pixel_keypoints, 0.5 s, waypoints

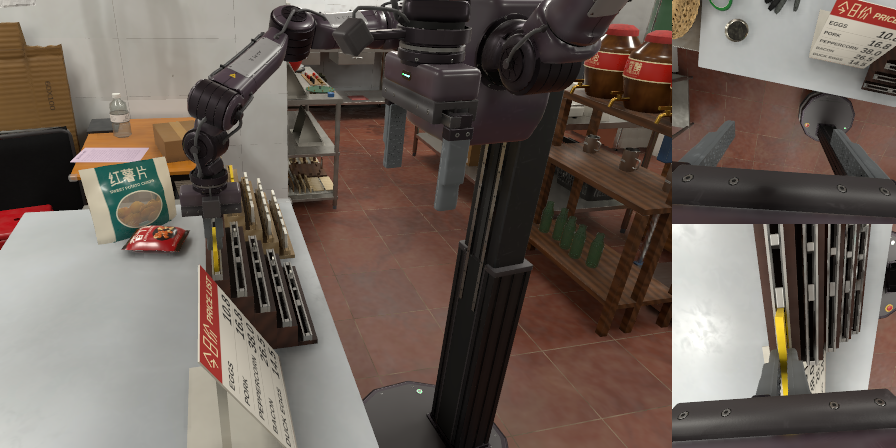R -243 38 1001, -4 89 46, 97 -8 23, 7. L 88 -52 538, -3 89 46, -34 -44 83, 110. Base. Camera 743, 3 -89 -46

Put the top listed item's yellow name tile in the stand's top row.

R374447503369530500389528503 L593255500 B500500500
